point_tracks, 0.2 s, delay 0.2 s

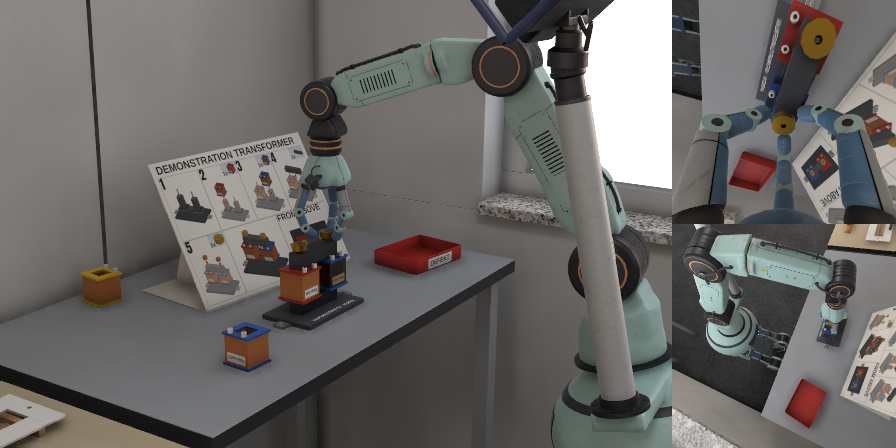R -18 12 2022, 1 96 27, -69 -19 69, 36, tips 0 -26 147, 23 13 146, -23 13 146. Base. Camera 717, -1 -96 -28
0: (324.9, 167.5, 1.989)
1: (335.9, 232.4, 2.003)
2: (315.4, 226.5, 2.042)
3: (0.000, -0.026, 0.147)
4: (0.023, 0.013, 0.146)
5: (-0.023, 0.013, 0.146)
base: (0.000, 0.000, 0.000)

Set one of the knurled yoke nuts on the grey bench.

0: (325.1, 167.3, 1.990)
1: (322.7, 233.4, 1.996)
2: (328.5, 225.3, 2.049)
4: (0.022, 0.013, 0.146)
